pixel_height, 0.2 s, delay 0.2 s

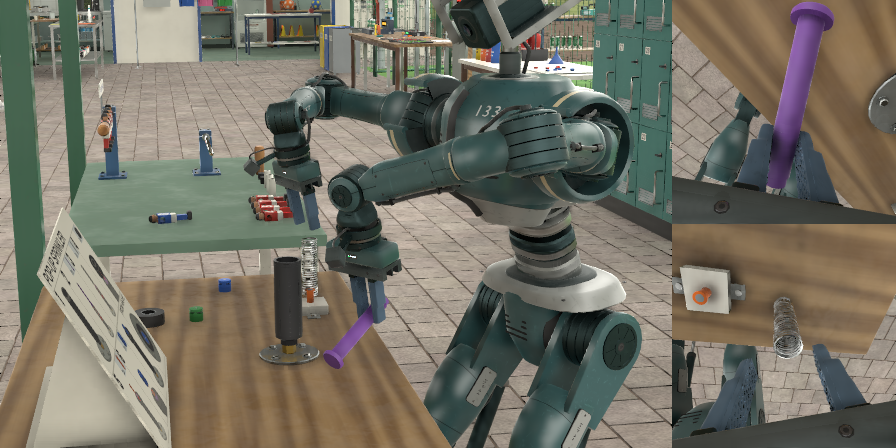R -63 456 2138, 17 98 10, -49 0 87, 52. L 49 509 1689, 13 98 15, -75 -1 66, 21. Base. Camera 608, 0 21 98, 100 1 0

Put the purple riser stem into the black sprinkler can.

R305219153 L365300118523481483494 B500500500
